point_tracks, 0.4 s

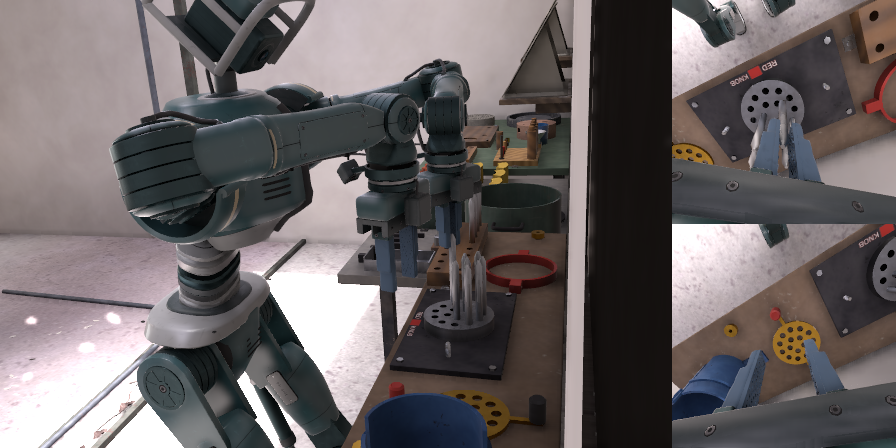R 84 68 893, 9 95 30, 58 -29 76, 44. L 192 25 1137, 9 94 31, 83 -25 50, 11. Base. Camera 540, -8 -95 -30
0: (392.3, 186.6, 0.858)
1: (385.7, 282.4, 0.869)
2: (410.2, 265.6, 0.918)
10: (445.8, 168.7, 1.099)
11: (455.3, 235.2, 1.145)
12: (441.7, 239.9, 1.129)
base: (0.000, 0.000, 0.000)

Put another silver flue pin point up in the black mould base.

0: (392.2, 186.4, 0.858)
1: (385.6, 282.2, 0.870)
2: (410.1, 265.3, 0.918)
10: (444.4, 170.6, 1.092)
11: (451.8, 238.4, 1.134)
12: (442.9, 241.4, 1.124)
